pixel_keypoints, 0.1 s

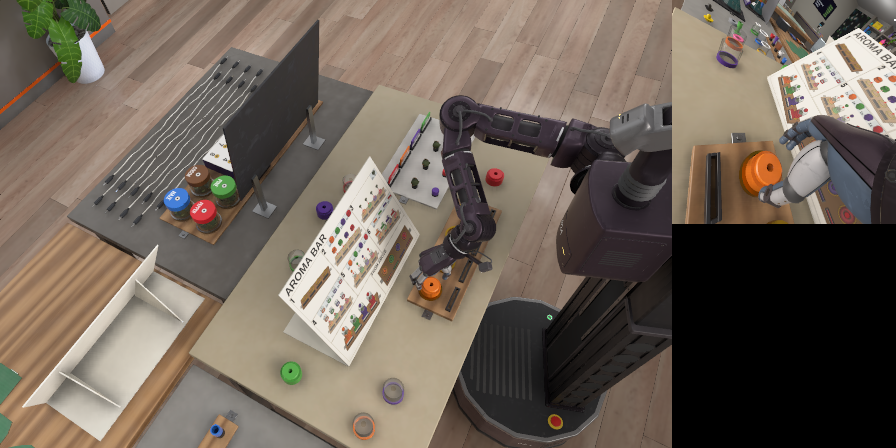R 240 141 1240, 6 55 83, -96 26 -10, 58, tips 13 4 105, 20 75 105, 6 75 105, -9 34 53, -18 33 48. Base. Camera 1201, -8 -54 -83

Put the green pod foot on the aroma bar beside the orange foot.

R599544493610573494578586493t500499500i500501500m500501500r500500501l500501500
